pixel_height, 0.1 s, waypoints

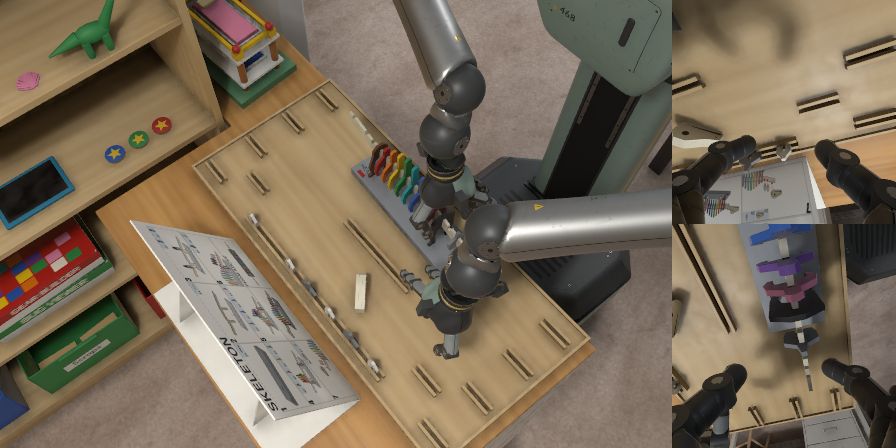R 142 1091 580, 9 99 -12, 89 -3 45, 61, tips 0 -40 145, 23 92 137, 0 39 147, -23 92 137. L 107 1116 389, -17 99 -2, 24 2 -97, 47, tips 0 35 145, 23 -103 129, 0 -30 146, -23 -103 129. Base. Camera 1258, -5 88 47, 100 5 0

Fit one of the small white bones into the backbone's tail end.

R415218184500530499513t500493500i500509493m500505500r500509494 L399344112500469501502t500500500i500500500m500498500r500500500 B500500500
